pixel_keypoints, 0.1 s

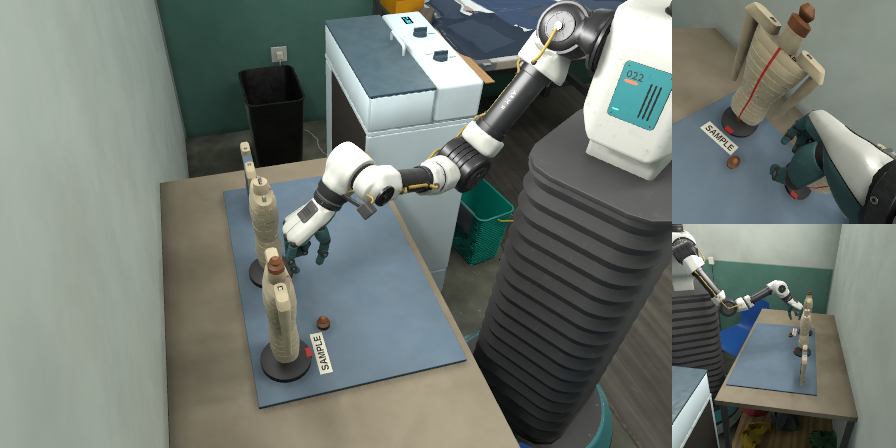R -57 80 1109, 2 76 65, -89 31 -33, 21, tips 15 21 124, 15 72 125, 7 43 74, -10 40 66, -21 39 60. Base. Camera 979, 0 -73 -68

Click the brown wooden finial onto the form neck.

R478528516490586515469594518t500500500i500500500m500501500r500500500l500500500 B500500500
